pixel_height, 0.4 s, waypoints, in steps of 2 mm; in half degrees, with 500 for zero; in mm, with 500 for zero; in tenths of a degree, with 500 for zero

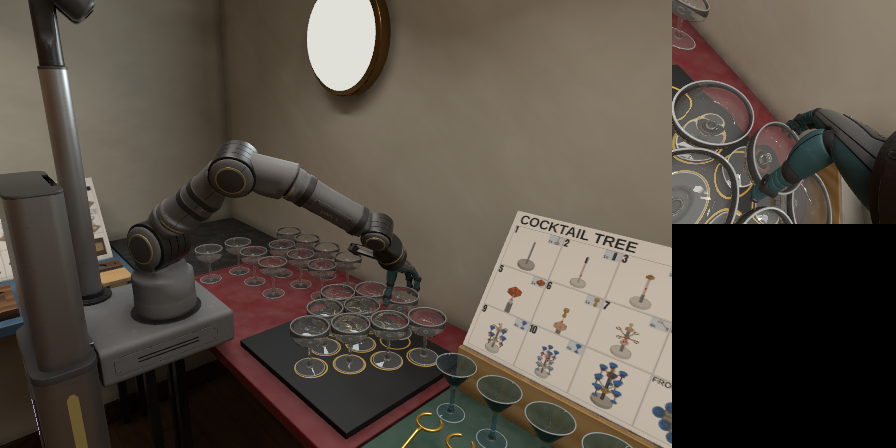R 160 493 975, 0 100 0, 74 0 68, 78, tips 13 -9 104, 18 81 105, 3 82 105. Base. Camera 1447, 0 31 95, 100 -2 0

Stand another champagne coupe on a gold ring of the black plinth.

R398299472497500499485t502540502i499475499m501485499 B500500500
